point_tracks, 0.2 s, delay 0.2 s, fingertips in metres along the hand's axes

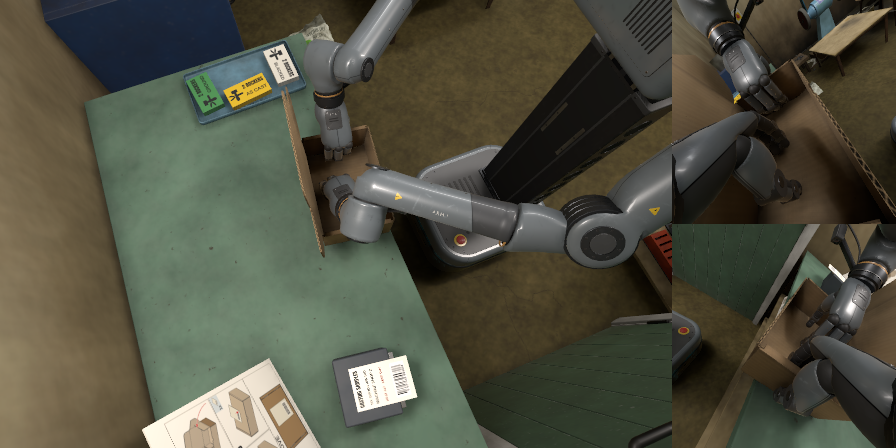R 8 -191 930, -3 14 99, 17 98 -14, 4, tips 17 36 123, 24 55 123, 6 57 123, -14 58 120. L 22 -48 891, 0 29 96, 40 88 -27, 50, tips 16 -13 123, 27 -80 125, 6 -80 125, -16 -81 121. Base. Camera 1657, -1 -29 -96
0: (340.9, 124.0, 0.811)
1: (337.7, 139.2, 0.931)
2: (339.4, 148.4, 0.928)
3 thumb: (0.017, 0.036, 0.123)
4 index: (0.024, 0.055, 0.123)
5 middle: (0.006, 0.057, 0.123)
6 ring: (-0.014, 0.058, 0.120)
10: (345.9, 181.9, 0.776)
11: (350.9, 215.7, 0.882)
12: (338.6, 189.4, 0.901)
13 thumb: (0.016, -0.013, 0.123)
14 index: (0.027, -0.080, 0.125)
15 middle: (0.006, -0.080, 0.125)
16 ring: (-0.016, -0.081, 0.121)
base: (0.000, 0.000, 0.000)

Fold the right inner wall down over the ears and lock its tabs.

0: (338.4, 124.2, 0.821)
1: (336.2, 139.3, 0.941)
2: (338.2, 149.8, 0.937)
3 thumb: (0.017, 0.035, 0.123)
4 index: (0.024, 0.058, 0.124)
5 middle: (0.006, 0.059, 0.123)
6 ring: (-0.014, 0.060, 0.120)
10: (345.9, 185.8, 0.790)
11: (351.6, 218.5, 0.895)
12: (339.7, 193.0, 0.915)
13 thumb: (0.017, -0.014, 0.123)
15 middle: (0.006, -0.082, 0.126)
base: (0.000, 0.000, 0.001)
